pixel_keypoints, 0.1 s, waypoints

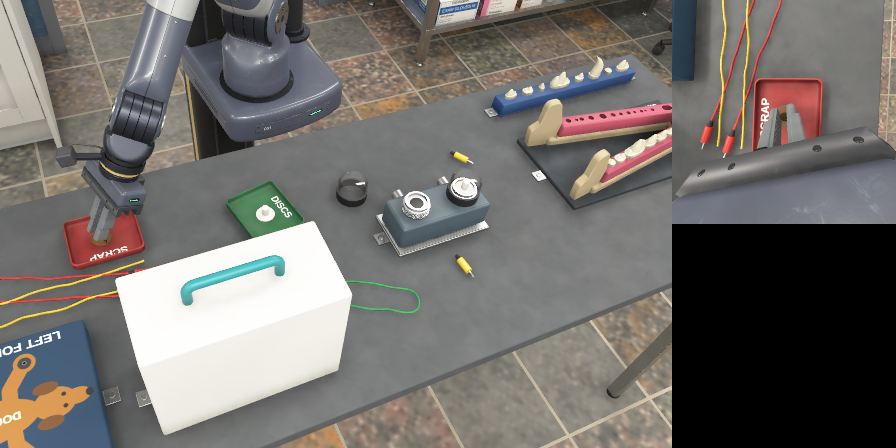R -399 9 1060, -44 77 46, -65 -63 42, 11. Camera 1756, 8 -62 -78

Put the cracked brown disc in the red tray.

R283424504268516506261503503
